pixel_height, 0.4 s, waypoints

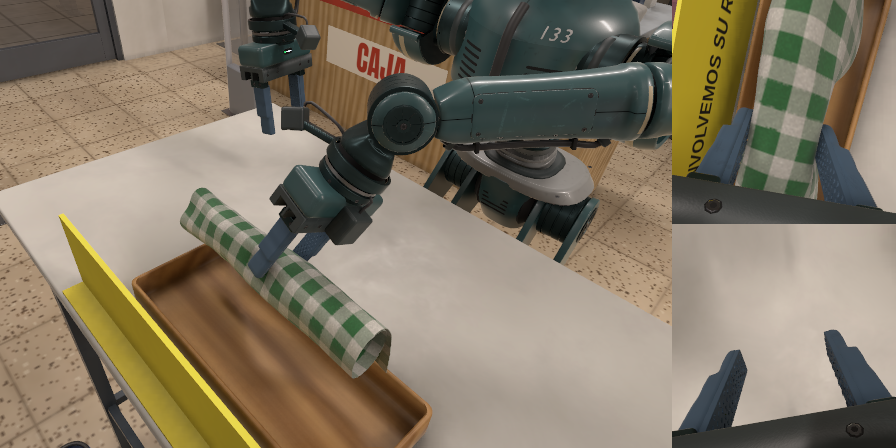R -59 355 703, 12 98 -14, -59 -4 -80, 62. L -37 367 386, -53 85 -8, 62 45 64, 49. Base. Camera 498, 4 62 78, 100 -7 0

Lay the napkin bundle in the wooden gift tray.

R283118143501500500500 L243310109500499501490 B500500500
